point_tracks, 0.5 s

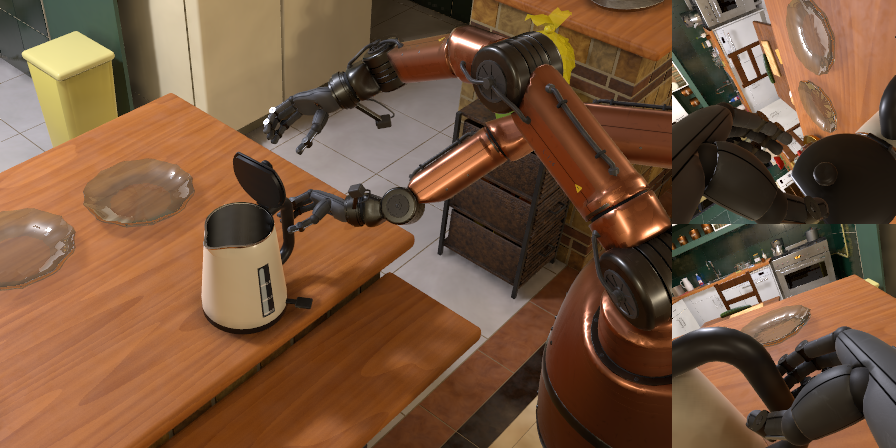R -89 -6 1566, -85 51 -10, -43 -58 69, 29, tips 13 15 105, 17 58 106, 3 56 106, -10 56 102. L -82 -140 1441, -55 82 -15, 70 35 -62, 54, tips 13 -6 105, 18 -72 106, 3 -73 105, -10 -73 102. Camera 1131, 2 -76 -65
0: (342.3, 186.9, 1.578)
1: (292.5, 227.5, 1.549)
2: (282.1, 212.0, 1.583)
3: (0.013, 0.015, 0.105)
4: (0.017, 0.058, 0.106)
5: (0.003, 0.056, 0.106)
6: (-0.010, 0.056, 0.102)
10: (325.3, 85.1, 1.459)
11: (301.3, 147.6, 1.418)
12: (272.6, 135.0, 1.464)
13: (0.013, -0.006, 0.105)
14: (0.018, -0.072, 0.106)
15: (0.003, -0.073, 0.105)
16: (-0.010, -0.073, 0.102)

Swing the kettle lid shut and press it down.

0: (342.3, 187.1, 1.578)
1: (289.9, 223.8, 1.557)
2: (284.6, 215.9, 1.574)
3: (0.013, 0.027, 0.104)
4: (0.018, 0.049, 0.105)
5: (0.003, 0.057, 0.105)
6: (-0.011, 0.054, 0.102)
10: (321.6, 94.0, 1.470)
11: (296.0, 154.3, 1.424)
12: (267.7, 141.7, 1.471)
15: (0.003, -0.072, 0.105)
16: (-0.011, -0.073, 0.102)
